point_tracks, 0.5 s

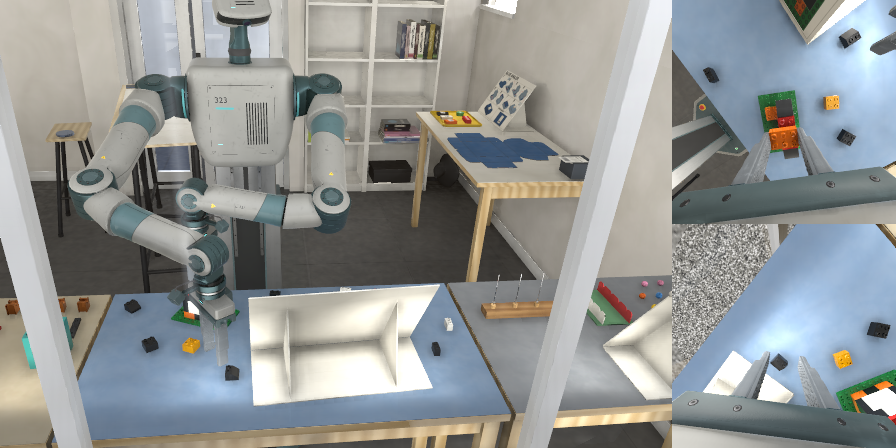R -277 296 1275, -3 89 46, -63 -37 68, 52. L -360 160 1479, -3 89 45, -31 42 -85, 47. Base. Camera 934, 3 -89 -45
0: (211.1, 308.6, 1.220)
1: (222.5, 359.7, 1.251)
2: (207.3, 343.2, 1.300)
10: (196.6, 243.4, 1.425)
11: (193.7, 289.3, 1.450)
12: (206.6, 276.4, 1.507)
base: (0.000, 0.000, 0.000)

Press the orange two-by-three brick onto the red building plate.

0: (211.2, 308.6, 1.220)
1: (222.5, 359.7, 1.251)
2: (207.4, 343.1, 1.300)
10: (197.0, 245.4, 1.426)
11: (195.1, 290.2, 1.455)
12: (206.0, 279.2, 1.504)
